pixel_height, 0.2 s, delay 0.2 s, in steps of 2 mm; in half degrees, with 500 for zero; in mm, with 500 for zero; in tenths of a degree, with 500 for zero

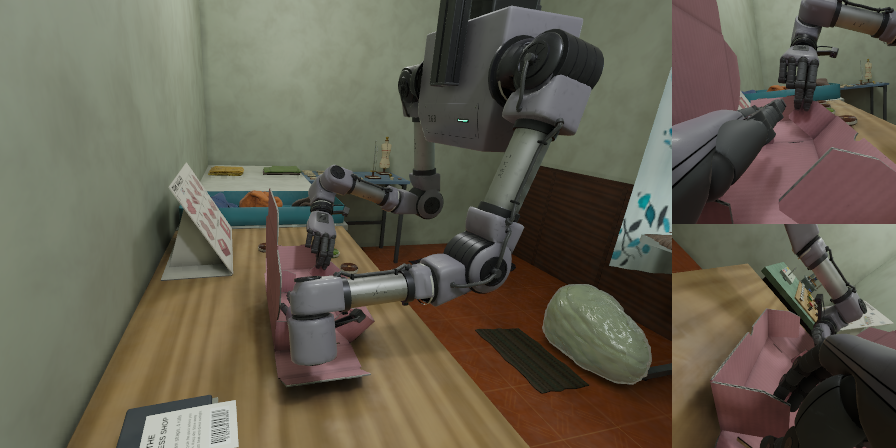R -20 395 879, -17 96 -24, 22 -20 -95, 32, tips 15 23 124, 23 70 125, 5 70 125, -11 40 66, -27 38 59. L 1 444 670, 30 76 57, 50 38 -77, 29, tips 55 -104 74, 30 -143 97, 5 -153 102, -20 -145 97, -44 -122 85. Base. Camera 1256, 2 31 95, 100 -6 0

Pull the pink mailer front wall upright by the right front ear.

R320262430500500500491t500505500i500496500m500495500r500500499l500500500 L326324402505501492501t500500500i500500499r500500500l500500500 B500500500
